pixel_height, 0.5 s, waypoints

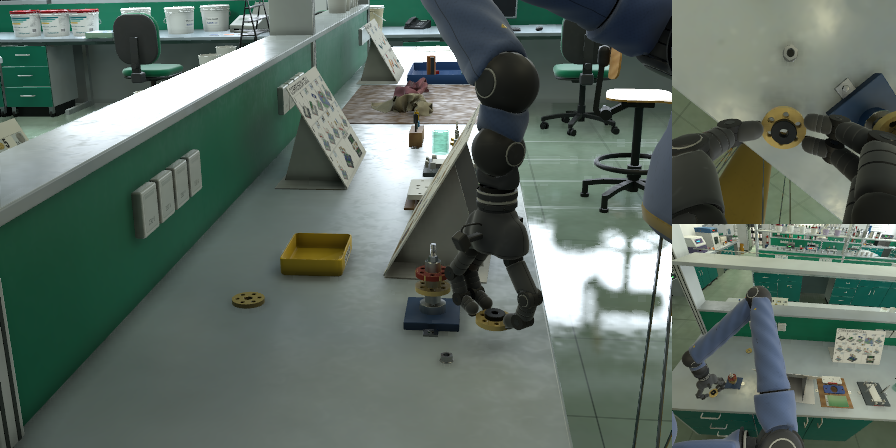R 228 543 1223, 1 100 1, -56 0 83, 47, tips 0 -36 161, 15 32 160, -15 33 160. Camera 590, -1 30 95, 100 3 0

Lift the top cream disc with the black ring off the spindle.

R493326030499503500485t500504498i500496499m500497500
